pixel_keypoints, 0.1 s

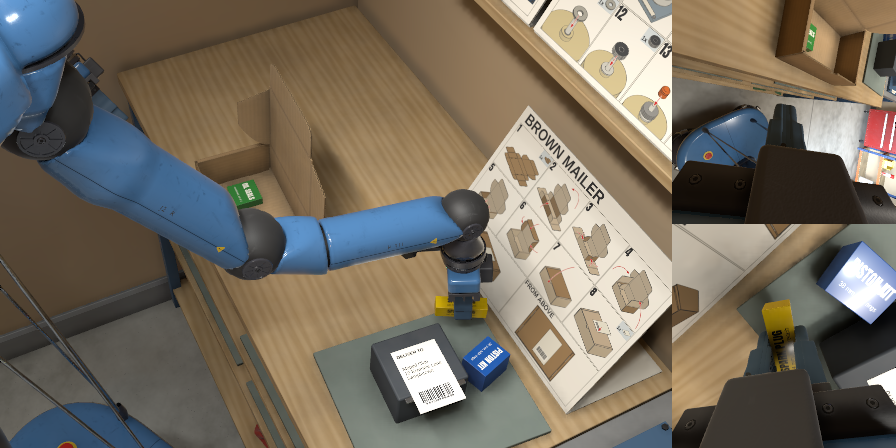R 209 134 1453, 10 66 74, -5 75 -66, 23. L -407 -197 1643, 67 67 32, 32 13 -94, 0. Base. Camera 1255, 1 -66 -75

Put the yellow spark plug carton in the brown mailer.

R609523484609580485610608487 L235272500284342498283342502 B500500500
